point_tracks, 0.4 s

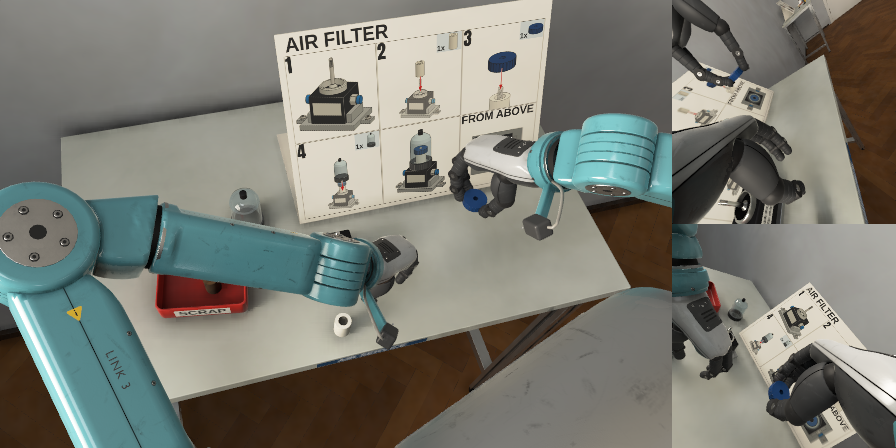R 183 -33 743, -5 50 86, -61 -70 37, 22, tips 14 27 124, 24 63 125, 6 65 125. L 69 89 803, -5 50 86, -67 62 -40, 40, tips 15 -19 124, 23 -74 125, 7 -74 125. Base. Camera 799, 5 -50 -86
0: (500.8, 141.2, 0.639)
1: (484.5, 209.0, 0.735)
2: (462.1, 187.1, 0.750)
3: (0.014, 0.027, 0.124)
4: (0.024, 0.063, 0.125)
5: (0.006, 0.065, 0.125)
10: (395.2, 246.1, 0.699)
11: (369.9, 299.7, 0.791)
12: (396.6, 271.5, 0.815)
13: (0.015, -0.019, 0.124)
14: (0.023, -0.074, 0.125)
15: (0.007, -0.074, 0.125)
base: (0.000, 0.000, 0.000)

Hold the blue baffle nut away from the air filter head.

0: (500.6, 141.2, 0.639)
1: (480.3, 205.0, 0.737)
2: (465.9, 191.0, 0.748)
3: (0.016, 0.047, 0.118)
4: (0.022, 0.053, 0.122)
5: (0.006, 0.055, 0.121)
10: (359.6, 269.4, 0.681)
11: (338.0, 321.3, 0.772)
12: (366.3, 292.0, 0.796)
